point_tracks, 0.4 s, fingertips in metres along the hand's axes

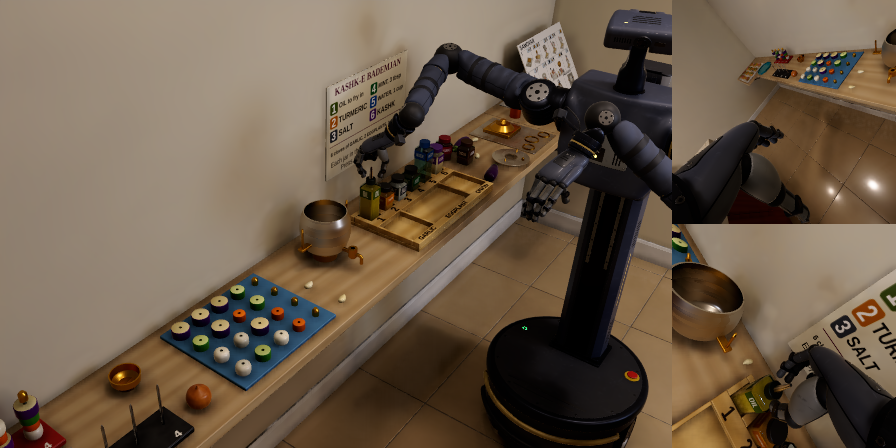R 107 -152 2149, 0 81 59, -98 -12 16, 33, tips 15 23 124, 24 71 125, 6 71 126, -10 40 66, -22 39 59. L 472 -42 1623, -1 85 53, 86 -26 43, 96, tips 15 12 123, 21 -106 124, 4 -106 125, -13 -107 122, -28 -104 102. Base. Camera 1192, 1 -85 -53
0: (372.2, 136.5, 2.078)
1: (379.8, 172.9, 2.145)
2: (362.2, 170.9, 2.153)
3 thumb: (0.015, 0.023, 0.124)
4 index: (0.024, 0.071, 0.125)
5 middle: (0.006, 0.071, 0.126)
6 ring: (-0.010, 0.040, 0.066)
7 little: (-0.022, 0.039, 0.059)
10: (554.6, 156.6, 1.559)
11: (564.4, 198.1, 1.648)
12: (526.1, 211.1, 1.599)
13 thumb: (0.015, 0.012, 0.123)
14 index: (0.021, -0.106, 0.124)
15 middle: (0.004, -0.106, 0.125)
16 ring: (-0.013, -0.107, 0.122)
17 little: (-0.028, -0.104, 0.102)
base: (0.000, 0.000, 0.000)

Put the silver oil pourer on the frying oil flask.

0: (372.2, 136.5, 2.078)
1: (374.3, 172.3, 2.147)
2: (367.6, 171.6, 2.151)
3 thumb: (0.017, 0.052, 0.117)
4 index: (0.022, 0.053, 0.122)
5 middle: (0.006, 0.053, 0.121)
6 ring: (-0.010, 0.040, 0.064)
7 little: (-0.021, 0.039, 0.057)
10: (554.5, 156.6, 1.559)
11: (564.2, 198.1, 1.648)
12: (526.0, 211.2, 1.598)
base: (0.000, 0.000, -0.001)
